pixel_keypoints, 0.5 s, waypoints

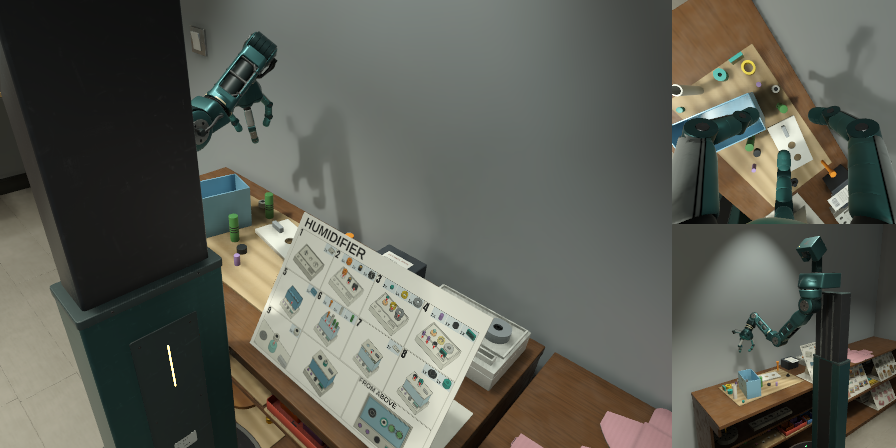R -223 -256 1290, 8 67 74, 95 16 -26, 66, tips 0 -42 153, 36 21 153, -36 21 153. Base. Camera 752, 5 -85 -52

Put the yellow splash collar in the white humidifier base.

R407299500403354499430360501t500500500i500500500m500500500 B637500500
